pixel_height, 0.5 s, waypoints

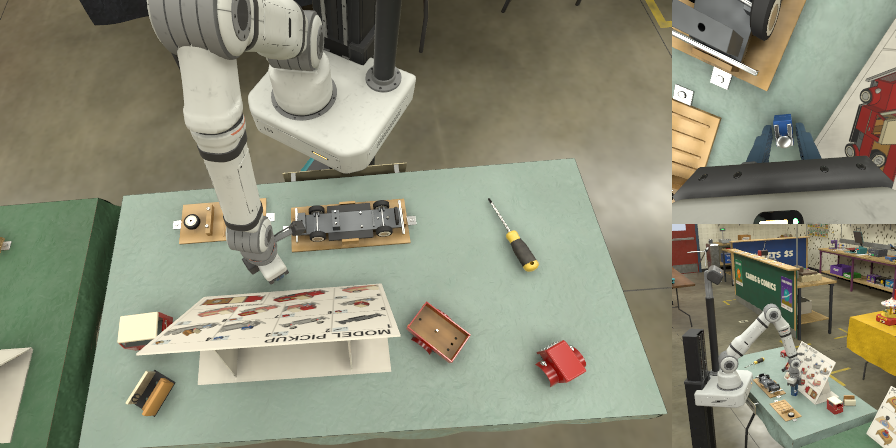R -197 872 266, 0 100 0, 56 0 -83, 33. Base. Camera 892, -5 92 40, 100 6 0

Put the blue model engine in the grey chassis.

R273268020500500500492 B500500500
